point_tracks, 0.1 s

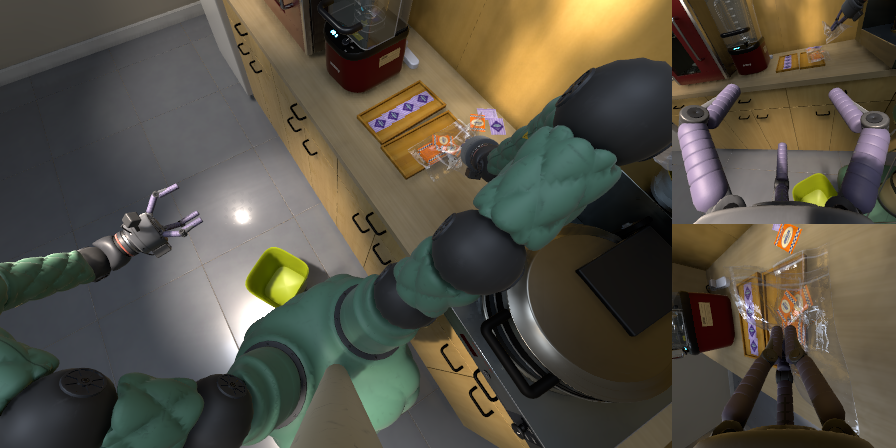R 376 -225 859, 13 -42 90, 80 58 16, 4. L -352 -45 740, 78 -55 30, 62 57 -54, 102. Camera 1717, 0 -38 -93
0: (479.4, 153.0, 0.751)
1: (463.5, 141.5, 0.857)
2: (469.6, 146.7, 0.861)
10: (144.9, 232.2, 0.704)
11: (201.5, 218.9, 0.708)
12: (183.6, 192.0, 0.773)

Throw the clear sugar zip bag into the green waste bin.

0: (456.5, 150.8, 0.742)
1: (438.4, 139.9, 0.849)
2: (444.0, 143.6, 0.853)
10: (145.0, 232.2, 0.704)
11: (201.5, 219.0, 0.708)
12: (183.6, 192.0, 0.773)
